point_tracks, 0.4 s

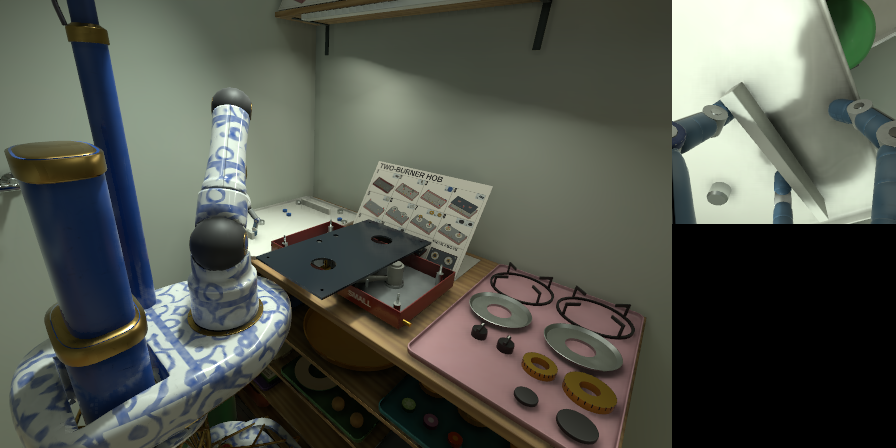R -342 23 1219, -3 92 40, -97 -12 20, 89, tips 0 -53 147, 45 26 147, -46 25 147. Base. Camera 527, 4 -92 -38
0: (236.8, 197.8, 1.172)
1: (253.6, 231.4, 1.208)
2: (225.9, 227.7, 1.230)
3: (0.000, -0.053, 0.147)
4: (0.045, 0.026, 0.147)
5: (-0.046, 0.025, 0.147)
base: (0.000, 0.000, 0.000)

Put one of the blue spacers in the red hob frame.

0: (223.3, 201.3, 1.135)
1: (240.9, 235.8, 1.172)
2: (212.7, 231.9, 1.194)
5: (-0.045, 0.027, 0.146)
